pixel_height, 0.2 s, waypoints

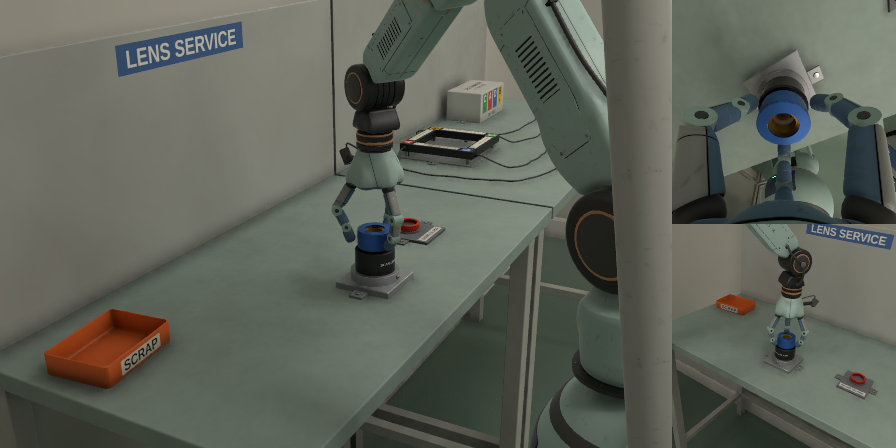R 55 500 1274, 0 100 1, 100 0 1, 66, tips 0 -41 146, 36 21 146, -36 21 147. Base. Camera 590, -1 35 94, 100 2 0

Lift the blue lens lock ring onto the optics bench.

R374233091500499500492t500506499i493496499m507496498
